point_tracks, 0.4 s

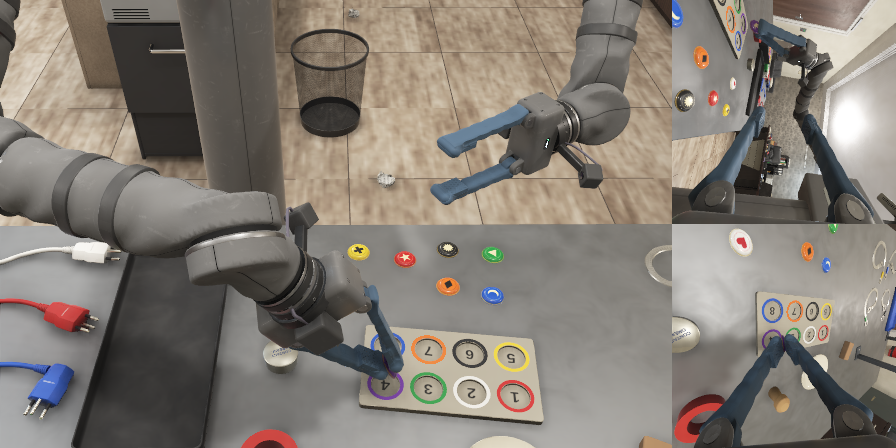R 52 146 715, 55 53 64, 82 -49 -30, 3. L 142 -68 820, -85 36 -38, 0 -72 -70, 60. Camera 1383, 0 -72 -69
0: (320.4, 308.4, 0.638)
1: (374.4, 363.0, 0.718)
2: (392.0, 354.0, 0.711)
10: (521.5, 137.9, 0.865)
11: (453.3, 142.5, 0.792)
12: (445.4, 192.4, 0.848)

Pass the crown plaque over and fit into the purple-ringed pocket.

0: (322.6, 313.5, 0.641)
1: (375.5, 368.1, 0.721)
2: (391.6, 360.2, 0.715)
10: (521.5, 138.1, 0.865)
11: (453.4, 142.5, 0.792)
12: (445.4, 192.4, 0.847)
